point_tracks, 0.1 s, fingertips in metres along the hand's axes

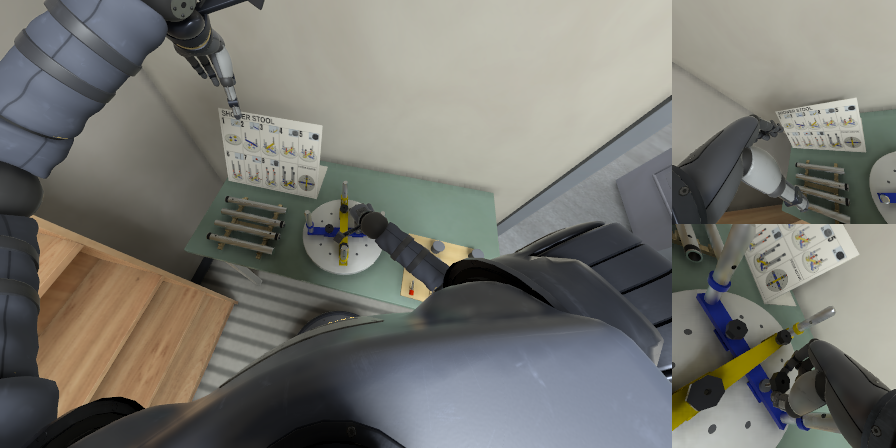R 85 4 820, 16 41 90, -35 -83 44, 15, tips 15 26 124, 15 66 125, 7 45 63, -10 43 56, -22 42 51. L -211 -263 457, 0 47 88, 34 83 -44, 96, tips 15 12 123, 21 -106 124, 4 -106 125, -13 -107 122, -28 -104 102. Base. Head -20 62. Camera 820, 0 -47 -88
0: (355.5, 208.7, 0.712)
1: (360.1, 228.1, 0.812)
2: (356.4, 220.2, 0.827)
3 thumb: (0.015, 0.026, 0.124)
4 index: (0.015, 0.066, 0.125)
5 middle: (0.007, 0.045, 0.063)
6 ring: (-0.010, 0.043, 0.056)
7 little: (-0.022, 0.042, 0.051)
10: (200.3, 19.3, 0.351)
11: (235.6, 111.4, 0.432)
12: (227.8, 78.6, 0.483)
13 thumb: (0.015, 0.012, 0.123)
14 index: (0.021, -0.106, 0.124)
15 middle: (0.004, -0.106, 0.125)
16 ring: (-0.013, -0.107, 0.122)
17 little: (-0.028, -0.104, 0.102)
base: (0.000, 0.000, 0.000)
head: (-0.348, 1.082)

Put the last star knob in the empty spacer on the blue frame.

0: (355.5, 209.0, 0.714)
1: (359.3, 226.7, 0.817)
2: (357.1, 222.0, 0.826)
3 thumb: (0.016, 0.046, 0.118)
4 index: (0.019, 0.046, 0.119)
6 ring: (-0.011, 0.043, 0.056)
7 little: (-0.021, 0.042, 0.051)
10: (200.4, 19.2, 0.351)
11: (235.7, 111.4, 0.432)
12: (227.9, 78.6, 0.483)
head: (-0.345, 1.081)
